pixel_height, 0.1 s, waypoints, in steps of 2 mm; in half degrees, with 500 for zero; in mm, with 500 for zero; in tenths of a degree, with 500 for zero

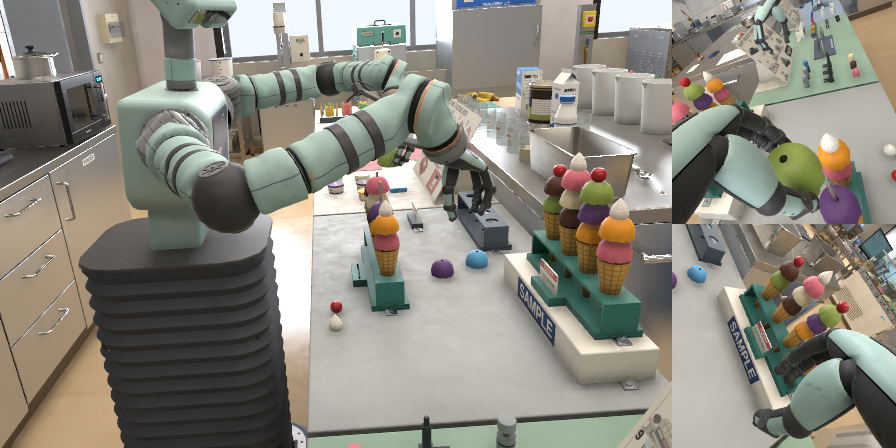R 184 306 838, 0 100 0, 85 0 52, 38, tips 12 14 104, 18 64 106, 4 64 105. L 98 301 1182, -31 93 -20, -53 1 85, 45, tips 12 -8 105, 18 -65 106, 3 -66 106. Base. Camera 1398, -2 35 94, 100 6 0

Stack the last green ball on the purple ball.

R464210546500500500501t500500500i500500500m499499500 L392161542501500501486t501485499i500509499m500506499 B500500500
